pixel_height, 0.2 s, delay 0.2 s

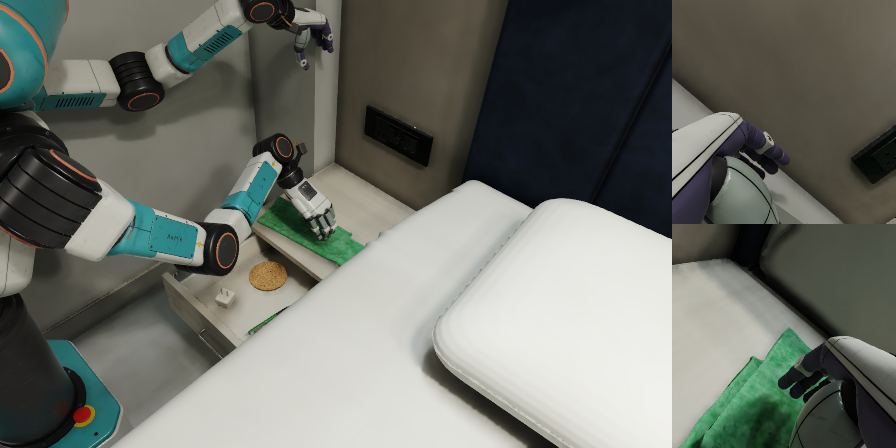R -9 879 930, 7 99 8, 80 -1 -60, 59, tips 15 10 122, 21 85 123, 4 85 123, -12 86 119, -28 86 105. L -23 522 1110, 17 97 19, -66 26 -71, 59, tips 15 -10 122, 21 -85 123, 4 -85 123, -13 -86 120, -27 -87 105. Camera 1035, 3 69 73, 100 -4 0

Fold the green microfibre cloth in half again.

R318227145500500500500t500499500l500500500 L316054512500500500501t500500500i500500500m500501500r500500500l500500500
